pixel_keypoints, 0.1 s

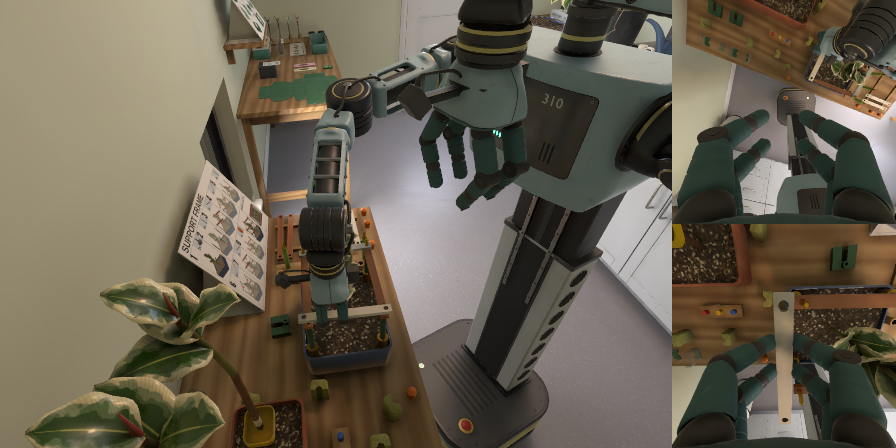R -7 174 699, 5 76 65, -10 -65 76, 11, tips 19 -14 130, 19 14 130, -19 14 130, -19 -14 130. L 144 -48 412, 6 76 65, -45 -56 69, 30, tips 19 23 131, 19 -23 131, -19 -23 131, -19 23 131. Base. Camera 834, -6 -76 -65

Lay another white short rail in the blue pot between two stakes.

R491569505496637511494625499t500517492i500470483m500471483r500528484 L646274501611421497638450504t500500499i500500500m500500500r500500500 B500500500
